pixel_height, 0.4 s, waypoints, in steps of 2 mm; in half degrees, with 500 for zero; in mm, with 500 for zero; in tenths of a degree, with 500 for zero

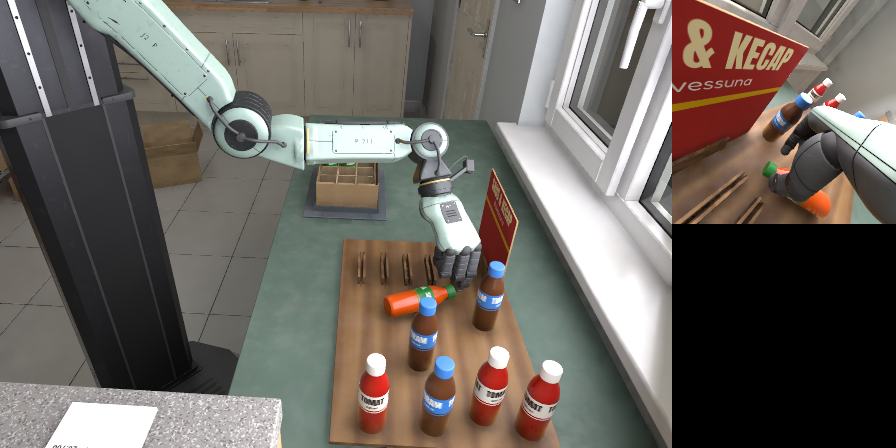R 235 610 739, 0 100 1, 34 1 -94, 21, tips 20 28 149, 20 84 150, 8 52 90, -13 48 80. Base. Camera 1467, 1 55 83, 100 -1 0

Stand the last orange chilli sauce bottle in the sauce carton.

R448288410499500499501t500500500i500500500m500501500r500500500 B500500500
